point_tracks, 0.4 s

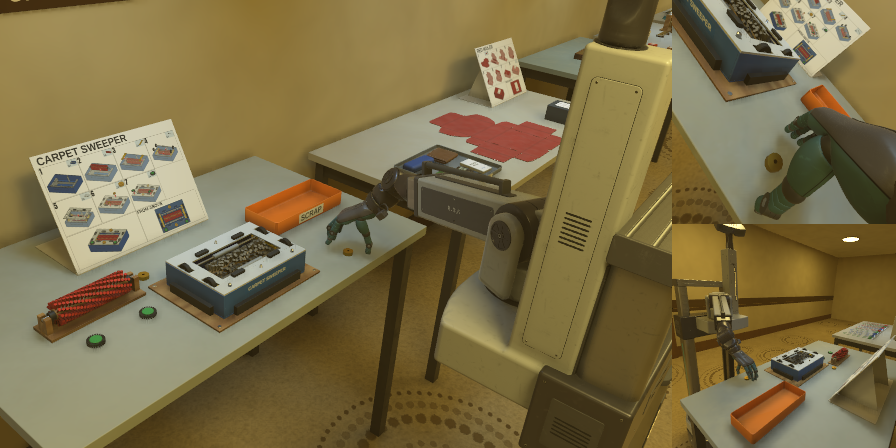R 33 57 1771, -8 88 47, -95 -21 23, 93, tips 15 -9 122, 21 103 119, 4 104 123, -13 98 122, -29 88 104. Base. Camera 912, 8 -88 -48
0: (351.1, 204.5, 1.714)
1: (367.2, 248.6, 1.758)
2: (327.4, 239.4, 1.784)
3: (0.015, -0.009, 0.122)
4: (0.021, 0.103, 0.119)
5: (0.004, 0.104, 0.123)
6: (-0.013, 0.098, 0.122)
7: (-0.029, 0.088, 0.104)
base: (0.000, 0.000, 0.000)

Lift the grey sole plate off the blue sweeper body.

0: (351.5, 200.0, 1.708)
1: (367.6, 244.3, 1.752)
2: (327.6, 235.2, 1.778)
4: (0.021, 0.104, 0.119)
5: (0.004, 0.105, 0.122)
6: (-0.013, 0.105, 0.120)
7: (-0.029, 0.101, 0.099)
